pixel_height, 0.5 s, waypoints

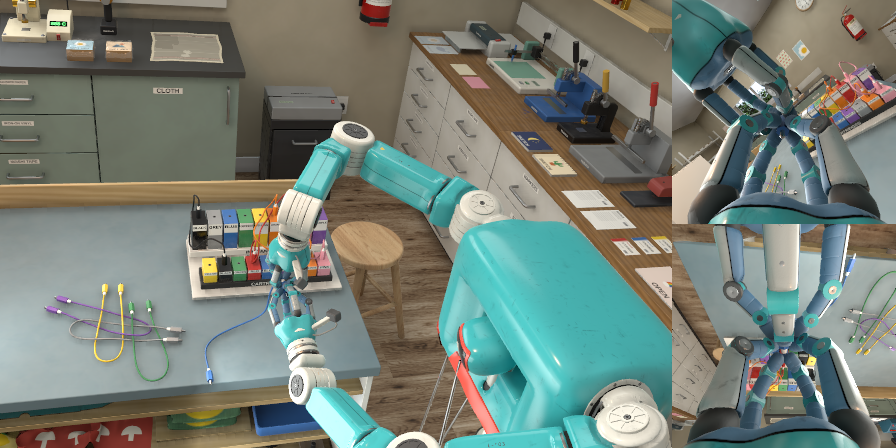R 0 891 1084, -8 96 26, -88 -19 44, 11, tips 0 -15 123, 15 0 123, 0 9 121, -9 0 121. L 8 905 1057, -31 -25 92, 95 0 32, 7, tips 0 11 123, 13 0 123, 0 -10 122, -9 0 123. Base. Camera 1123, 7 56 82, 99 -12 0

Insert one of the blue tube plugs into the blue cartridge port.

R282277232499500500518t500492500i507500501m500512503r487500503 L285291218500500500493t500491495i485501493m500512493r514501492 B500500500
